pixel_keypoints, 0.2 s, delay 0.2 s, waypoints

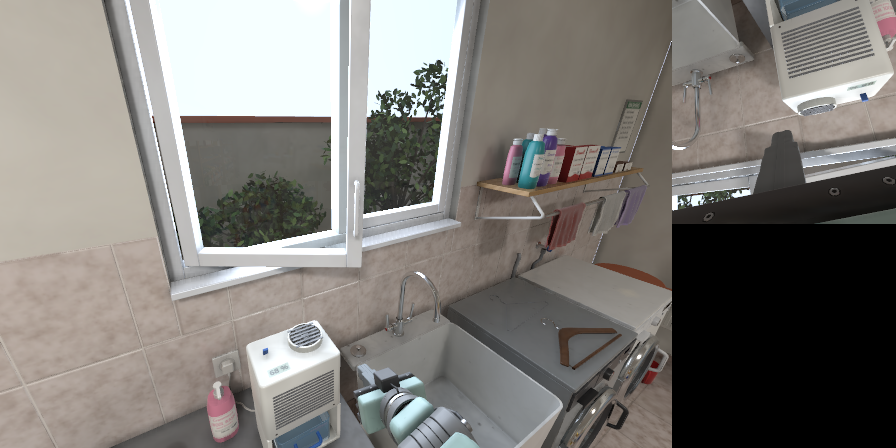R 60 310 586, -27 11 96, -95 15 -28, 0. Base. Head -30 20. Camera 934, 0 -94 -35

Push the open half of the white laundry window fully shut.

R558719482537656484525661482
